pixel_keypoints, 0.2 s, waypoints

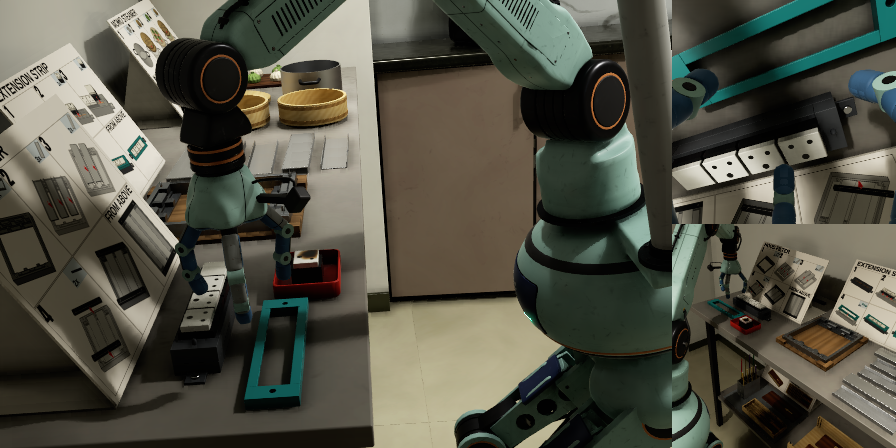R -109 74 966, 12 91 40, -78 34 -52, 96, tips 0 -57 147, 48 28 147, -48 28 147. Base. Camera 510, -9 -92 -38

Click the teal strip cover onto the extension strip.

R402465505466587491368628515t500500500i500500500m500500500 B500500500
